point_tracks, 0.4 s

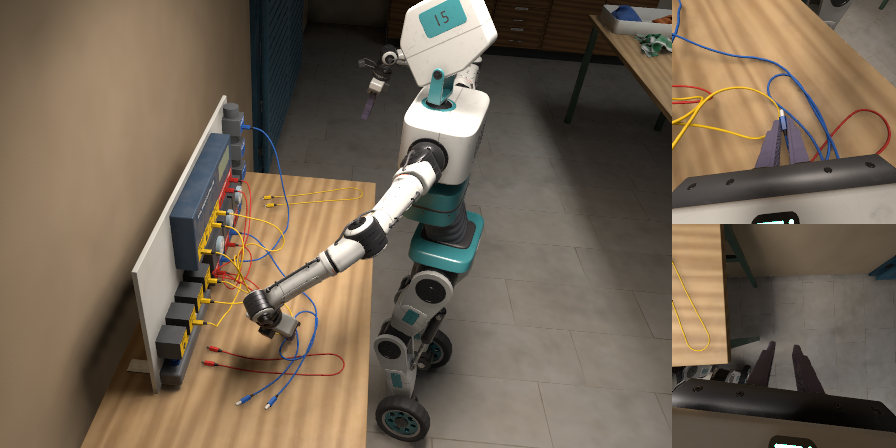R 117 -428 2416, -29 73 62, 26 -56 79, 32. L -132 301 1696, 20 42 89, 88 33 -35, 12. Base. Camera 1274, 6 -80 -59
0: (375.1, 87.0, 2.342)
1: (363.4, 116.4, 2.396)
2: (366.4, 110.8, 2.437)
10: (274.4, 320.7, 1.589)
11: (291.9, 335.1, 1.690)
12: (281.9, 330.5, 1.702)
base: (0.000, 0.000, 0.000)

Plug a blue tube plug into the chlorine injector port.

10: (269.3, 324.9, 1.573)
11: (285.4, 338.1, 1.677)
12: (279.1, 335.2, 1.684)
